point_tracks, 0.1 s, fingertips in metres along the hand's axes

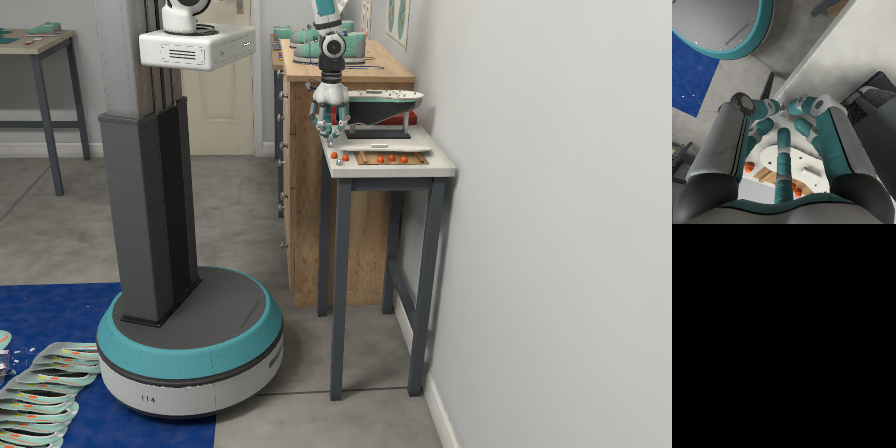R -18 -277 1790, -3 90 43, 98 10 -15, 28, tips 0 -22 146, 20 -7 146, 13 18 146, -13 18 146, -20 -7 146. Camera 1379, 3 -90 -43
0: (330.2, 90.6, 1.738)
1: (321.2, 129.9, 1.793)
2: (336.9, 131.2, 1.786)
3 thumb: (0.000, -0.022, 0.146)
4 index: (0.020, -0.007, 0.146)
5 middle: (0.013, 0.018, 0.146)
6 ring: (-0.013, 0.018, 0.146)
7 little: (-0.020, -0.007, 0.146)

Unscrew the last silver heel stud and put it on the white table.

0: (330.7, 74.3, 1.718)
1: (322.1, 114.6, 1.773)
2: (337.0, 115.8, 1.766)
3 thumb: (0.000, -0.019, 0.147)
4 index: (0.018, -0.006, 0.146)
5 middle: (0.012, 0.016, 0.146)
6 ring: (-0.012, 0.016, 0.146)
7 little: (-0.018, -0.006, 0.146)
